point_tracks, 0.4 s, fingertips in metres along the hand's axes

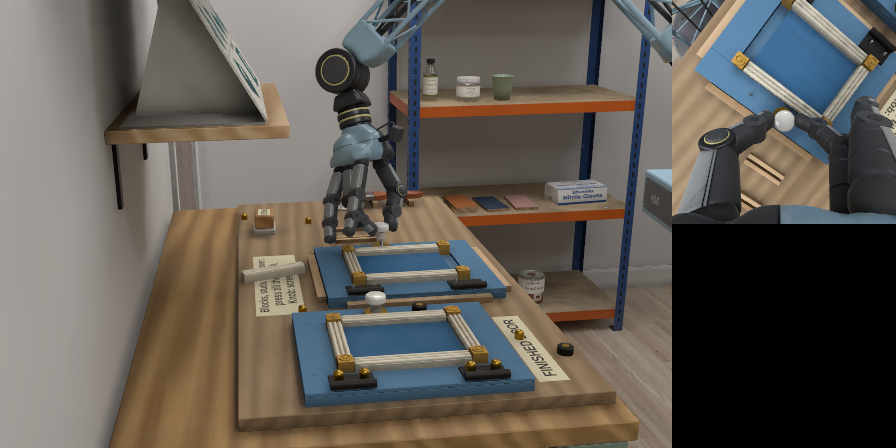R 79 -5 1432, 24 97 -6, -76 15 -64, 23, tips 0 -24 175, 30 101 175, 0 23 177, -30 95 176. Base. Camera 507, -1 -95 -30
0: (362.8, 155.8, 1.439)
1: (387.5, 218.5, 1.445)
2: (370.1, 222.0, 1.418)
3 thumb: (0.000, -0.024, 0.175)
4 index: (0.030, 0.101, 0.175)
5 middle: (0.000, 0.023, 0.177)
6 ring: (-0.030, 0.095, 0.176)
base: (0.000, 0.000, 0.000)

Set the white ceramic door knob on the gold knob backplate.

0: (363.6, 156.5, 1.438)
1: (385.4, 219.8, 1.440)
2: (373.9, 222.2, 1.422)
3 thumb: (0.000, -0.015, 0.173)
4 index: (0.030, 0.107, 0.170)
5 middle: (0.000, 0.011, 0.174)
